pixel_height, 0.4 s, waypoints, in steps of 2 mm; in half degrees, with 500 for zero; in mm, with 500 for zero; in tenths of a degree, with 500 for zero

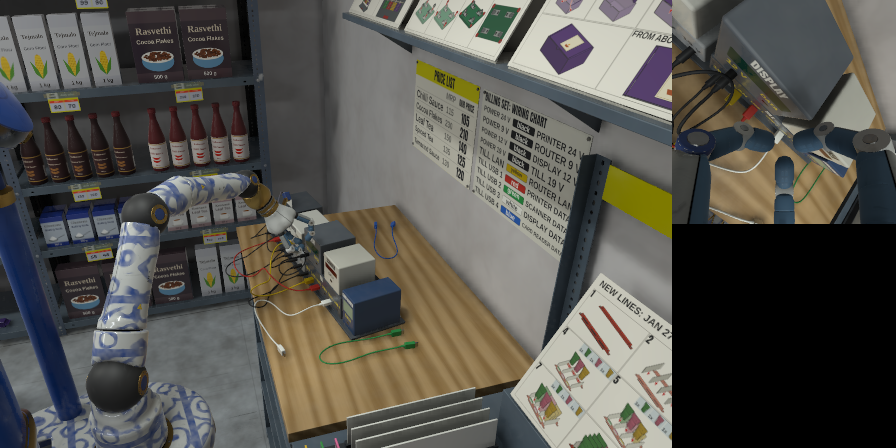R -102 750 1317, 57 81 14, 60 -30 -74, 20, tips 0 -18 133, 16 9 132, -15 9 132. Base. Camera 1790, -1 46 89, 100 2 0

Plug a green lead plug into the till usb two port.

R321244530500500500507t500497500i503502500m496502500 B500500500
